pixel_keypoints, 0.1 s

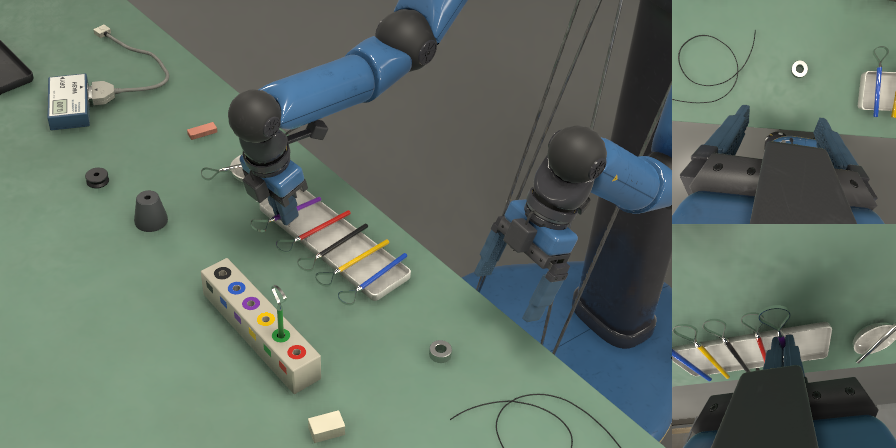R -79 -19 1743, 16 60 78, -68 -51 53, 7. L 243 92 1553, -32 82 47, -56 -57 61, 94. Camera 1227, 0 -73 -68

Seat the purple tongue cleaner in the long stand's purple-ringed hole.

R438395486450485483441475481 L706491500
